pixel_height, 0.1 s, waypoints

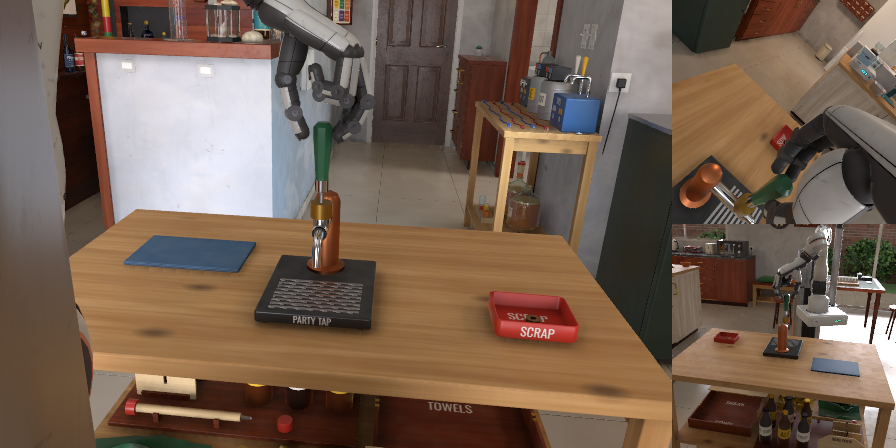R -18 153 839, 0 100 -2, 100 1 7, 33, tips 22 39 176, 34 94 178, 9 94 178, -14 57 92, -30 55 82. Camera 443, 1 34 94, 100 -3 0

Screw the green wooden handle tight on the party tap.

R320126292502407501501t499500500i500499500m499499500r500500501l501500502
